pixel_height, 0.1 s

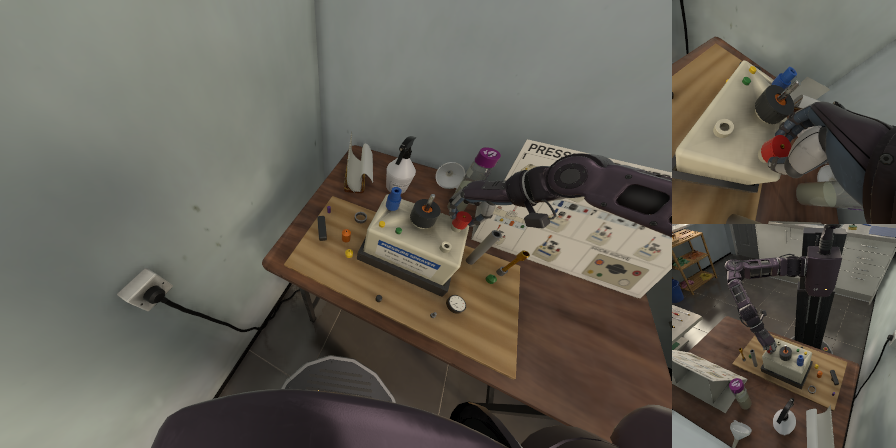R 288 413 324, -1 100 0, -72 0 69, 24, tips 12 20 104, 21 57 105, 5 56 105, -9 36 47, -18 35 43. Base. Camera 611, 0 80 60, 100 0 0

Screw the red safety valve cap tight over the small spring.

R462217196499547499485t502519495i498490497m500491496r500500500l500500500 B500500500
